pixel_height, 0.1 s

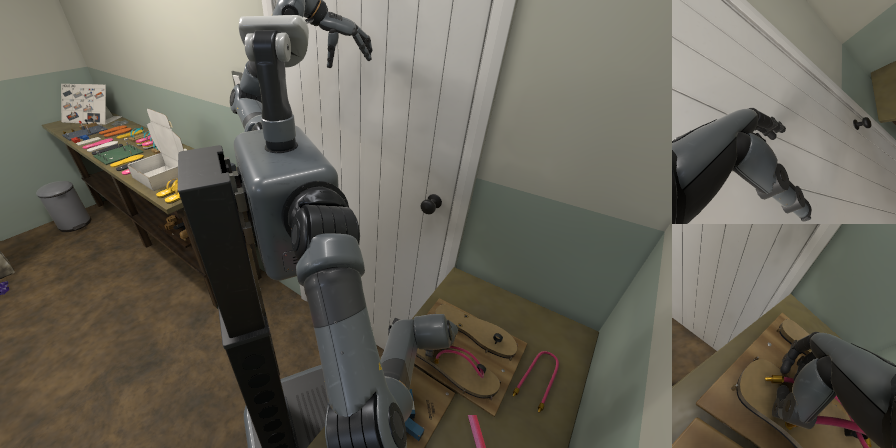R 245 830 569, 0 100 1, 61 0 79, 8, tips 17 29 108, 25 63 109, 6 44 75, -13 41 67. L 32 189 1116, 18 95 27, -98 19 2, 96, tips 17 13 122, 29 -106 123, 6 -107 125, -18 -107 121. Base. Camera 848, -2 58 81, 100 3 0

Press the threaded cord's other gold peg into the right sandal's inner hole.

R433345018500500500495t500506500i500495500m500500501r500500500 L348058660 B500500500
